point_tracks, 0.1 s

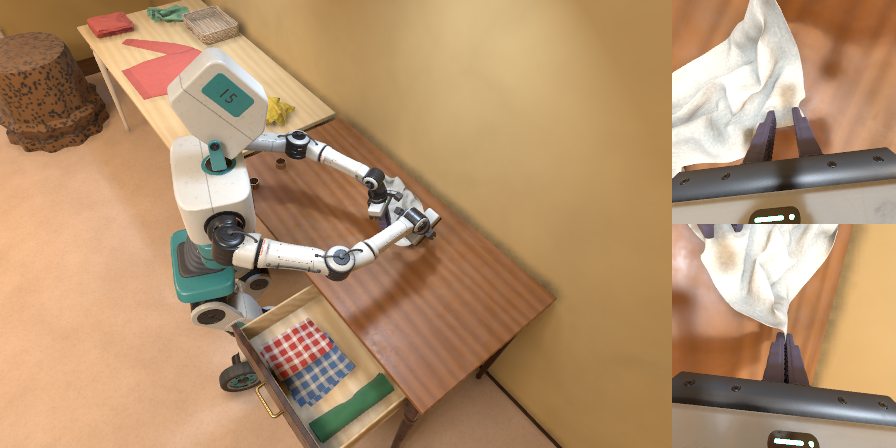R 351 42 1625, 40 22 89, 66 -75 -12, 2. L 198 25 1704, 26 70 66, -38 70 -60, 27. Base. Camera 2118, 3 -64 -77
0: (423.1, 227.6, 1.518)
1: (428.4, 236.5, 1.626)
2: (432.6, 232.1, 1.623)
10: (380.5, 206.8, 1.625)
11: (384.5, 233.9, 1.690)
12: (388.3, 225.2, 1.718)
base: (0.000, 0.000, 0.000)

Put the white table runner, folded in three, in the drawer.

0: (423.1, 227.6, 1.518)
1: (428.1, 236.9, 1.626)
2: (432.8, 231.8, 1.623)
10: (380.3, 207.5, 1.625)
11: (383.9, 234.7, 1.690)
12: (387.8, 226.1, 1.718)
